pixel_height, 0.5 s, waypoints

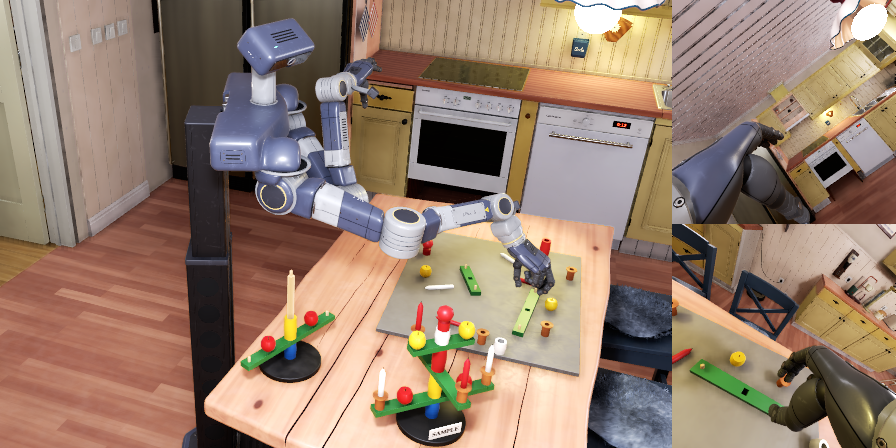R 536 941 1504, 3 100 7, 90 0 -44, 40, tips 15 19 125, 24 75 125, 7 75 126, -10 40 66, -22 39 59. L 128 584 1998, 34 64 69, -29 77 -57, 96, tips 15 12 123, 21 -106 124, 4 -106 125, -13 -107 122, -28 -104 102. Base. Camera 1063, 2 46 89, 100 -4 0

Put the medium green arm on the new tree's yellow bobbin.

R525313027500499499500t500500500i500499500m500500500r500500499l500500500 L370085479 B500500500
